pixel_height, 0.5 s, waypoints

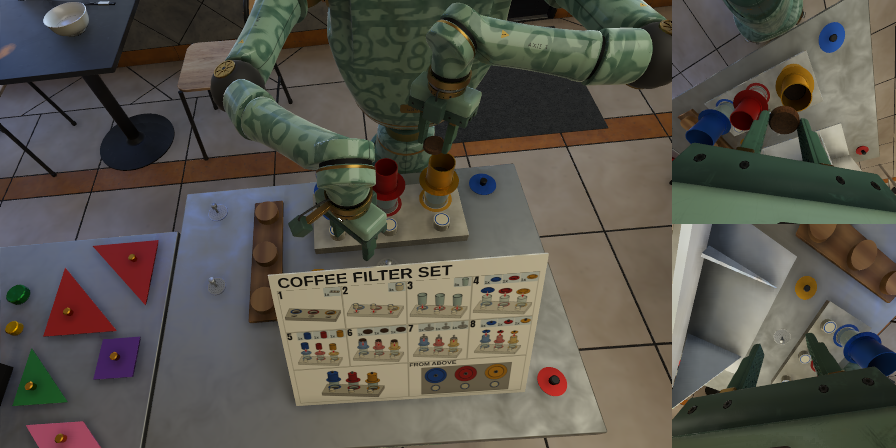R -27 636 348, 0 100 0, -71 0 70, 60. L 134 612 546, -6 99 -9, 81 0 -58, 40. Base. Camera 838, -8 85 52, 100 9 0

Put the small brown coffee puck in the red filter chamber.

R352240202 L388145221500500501494 B500500500
